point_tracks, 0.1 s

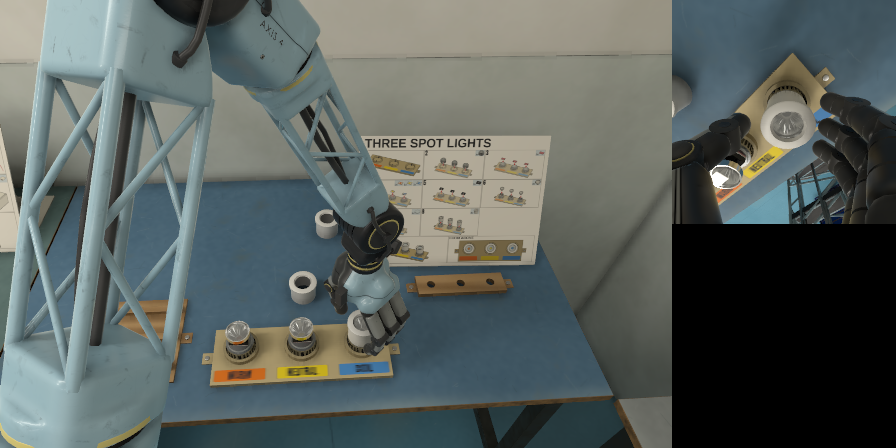R 47 184 910, 0 70 71, 73 49 -48, 75, tips 0 -49 176, 30 46 178, 0 49 178, -30 47 178. Base. Camera 873, 2 -69 -72
0: (362.4, 280.9, 0.825)
1: (341.4, 305.2, 0.933)
2: (378.8, 334.2, 0.888)
3: (0.000, -0.049, 0.176)
4: (0.030, 0.046, 0.178)
5: (0.000, 0.049, 0.178)
6: (-0.030, 0.047, 0.178)
base: (0.000, 0.000, 0.000)

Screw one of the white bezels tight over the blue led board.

0: (363.1, 282.6, 0.822)
1: (336.2, 315.3, 0.916)
2: (384.0, 325.6, 0.901)
5: (0.000, 0.048, 0.178)
6: (-0.030, 0.046, 0.178)
